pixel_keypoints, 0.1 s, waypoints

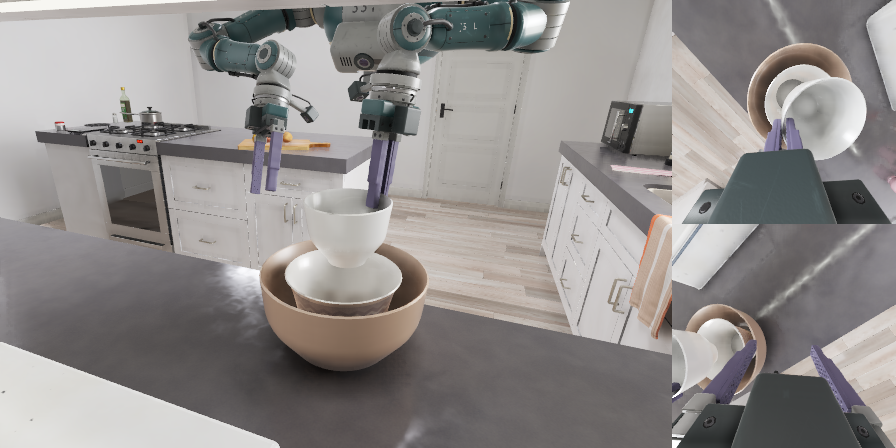R -131 -68 683, -10 99 -3, -48 -2 88, 80. L 61 -37 564, -13 96 26, -76 8 -65, 6. Camera 391, 2 -93 -36

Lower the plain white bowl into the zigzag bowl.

R433344500436439500419445500 L552370520533490523543489515
